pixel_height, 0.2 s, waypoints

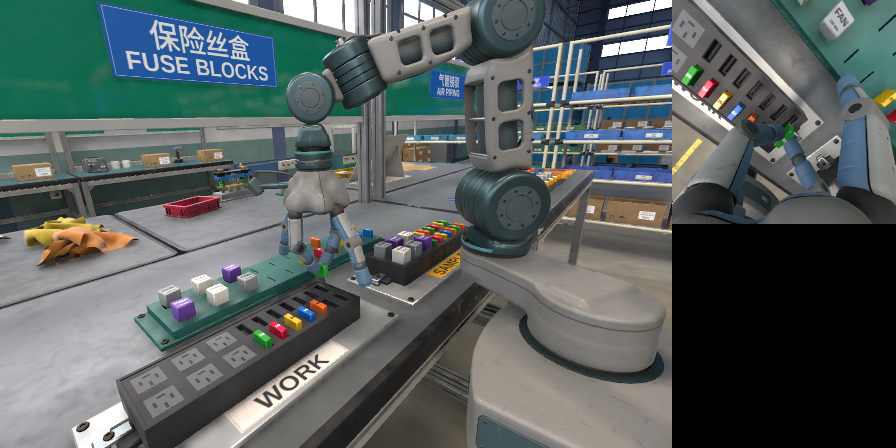R -38 221 515, -1 100 1, 68 0 73, 4, tips 0 -11 157, 98 0 156, 0 12 157, -98 0 156. Base. Camera 326, -1 29 96, 100 4 0

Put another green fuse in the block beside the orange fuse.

R326272099499500499496t500509495i500500500m500485491r501500500 B500500500
